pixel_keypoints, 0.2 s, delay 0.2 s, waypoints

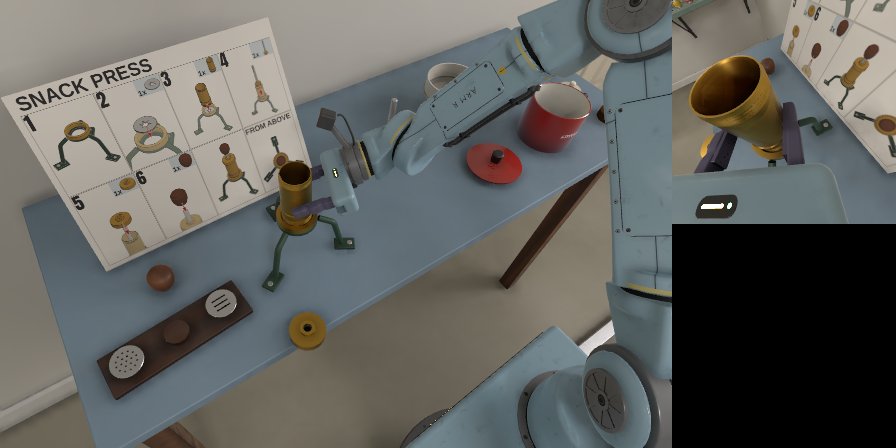R -66 -63 705, -94 33 9, -22 -80 56, 49. Camera 678, 5 -58 -81

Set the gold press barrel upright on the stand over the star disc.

R528404501463473493453411507
